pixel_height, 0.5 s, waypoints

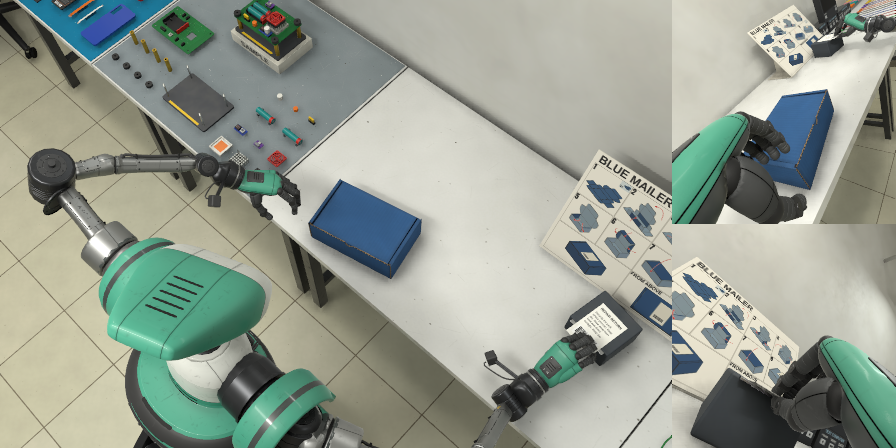R 434 1618 577, 75 43 51, 36 -90 24, 0, tips 15 40 124, 19 51 126, 3 52 125, -13 50 122, -28 49 110. L -245 1547 893, 28 94 -21, -96 26 -10, 49, tips 15 -15 124, 21 -79 125, 4 -79 125, -12 -80 122, -27 -82 109. Base. Camera 1699, -6 87 48, 100 7 0

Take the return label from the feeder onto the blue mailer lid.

R578340094499499501500t503520492i500486494m501496498r501494498l500500500 L281211152500500500501t500501500i500499500m500500500r500500500l500500500 B500500500
